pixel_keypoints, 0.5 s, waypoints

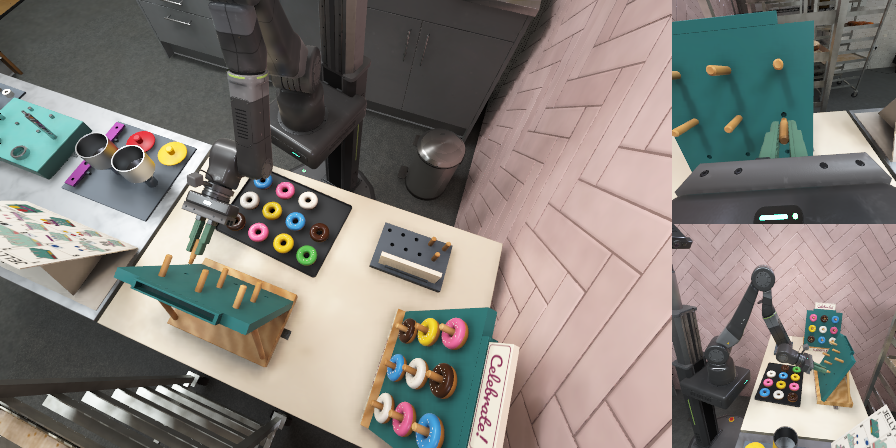R -319 55 742, -34 94 -5, -93 -33 16, 12. Base. Camera 888, -1 -41 -91

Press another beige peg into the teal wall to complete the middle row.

R376473499361549500354545498 B500500500
